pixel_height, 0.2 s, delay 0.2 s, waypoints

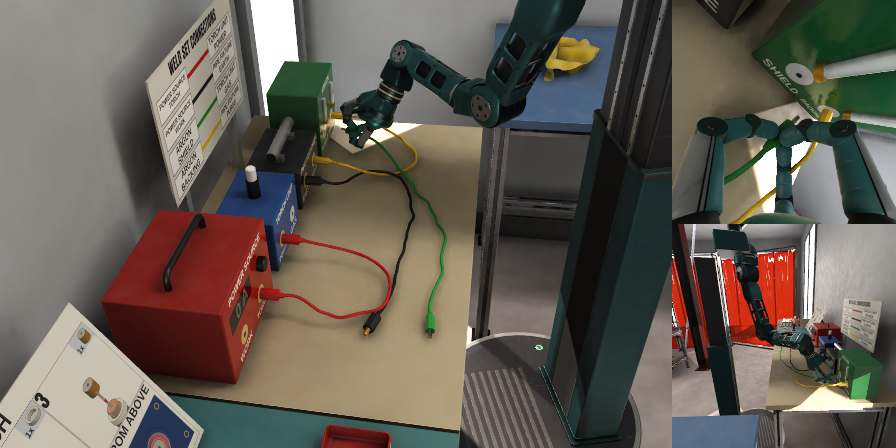R -12 903 1484, -54 73 41, 11 -42 90, 9, tips 0 -16 137, 4 2 131, -16 9 137. Base. Camera 943, -3 62 78, 100 5 0

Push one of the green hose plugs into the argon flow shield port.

R350127057536474494491t500507496i500500500m508495494 B500500500
